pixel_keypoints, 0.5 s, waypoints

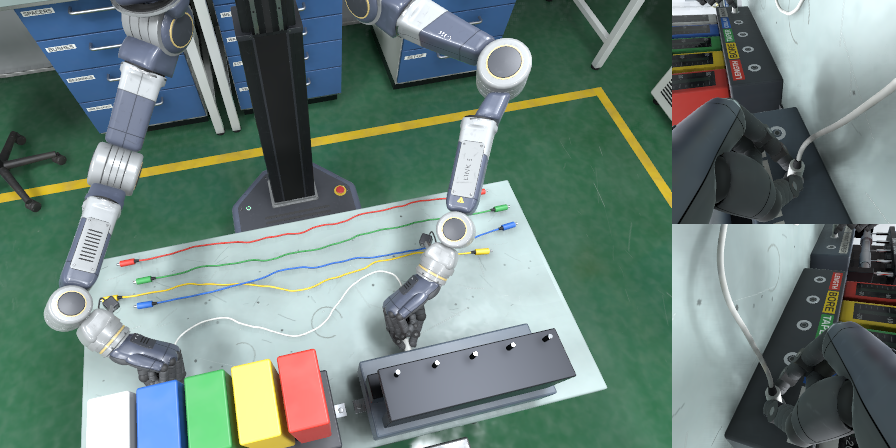R -305 315 847, 18 96 22, 97 -20 11, 0, tips 18 36 124, 17 58 125, 7 45 62, -11 43 56, -22 41 51. L 138 229 892, 15 96 22, 98 -18 11, 0, tips 17 -38 123, 17 -58 125, 7 -45 63, -10 -43 56, -22 -42 51. Base. Camera 943, 0 -48 -88

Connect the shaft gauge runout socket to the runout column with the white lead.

R316658491325750490340745491t499493500i499506500m500500501r500500500l500499501 L562581491577667491563671490t500507501i500494500m500500500r500500500l500500500 B501500500
